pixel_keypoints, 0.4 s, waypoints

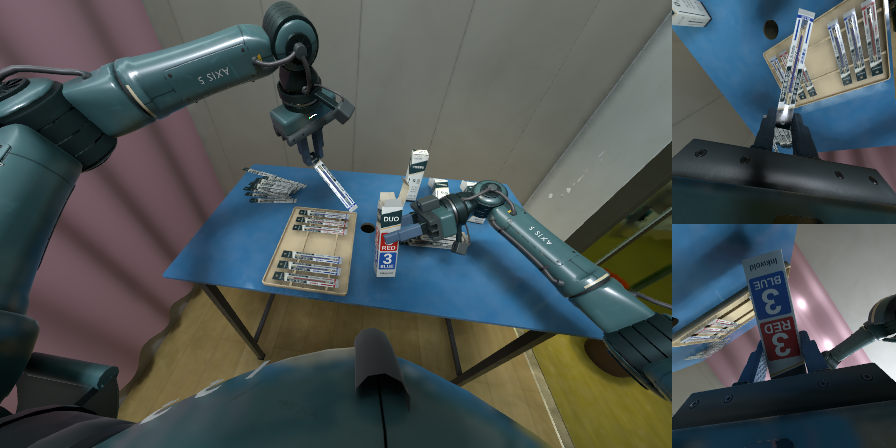R 110 19 481, -94 33 12, 2 38 -92, 42. L -50 -147 480, 5 48 88, -74 60 -29, 22. Base. Camera 472, 0 -72 -70

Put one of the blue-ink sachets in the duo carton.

R605484500547504494553520507 L513256255500350353517341335 B500500500
